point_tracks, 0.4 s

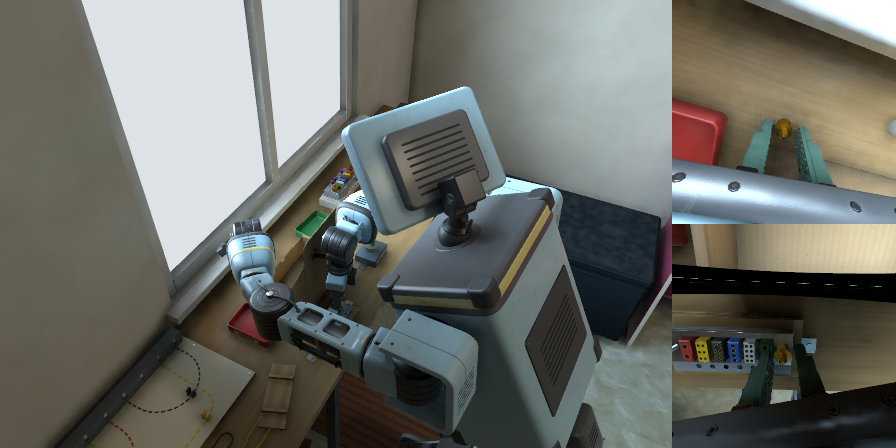R 9 201 1420, 0 74 68, 22 -66 72, 25. L -226 179 1501, 2 75 66, 39 -61 68, 28. Base. Camera 1941, -1 -74 -67
0: (338.4, 266.8, 1.339)
1: (336.5, 303.1, 1.404)
2: (340.1, 290.6, 1.436)
10: (251.4, 255.7, 1.422)
11: (260.7, 279.4, 1.517)
12: (252.5, 290.9, 1.485)
base: (0.000, 0.000, 0.000)

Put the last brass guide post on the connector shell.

0: (338.7, 267.0, 1.339)
1: (342.9, 302.5, 1.406)
2: (333.9, 291.8, 1.433)
10: (251.6, 256.7, 1.424)
11: (258.5, 283.6, 1.511)
12: (255.1, 288.5, 1.497)
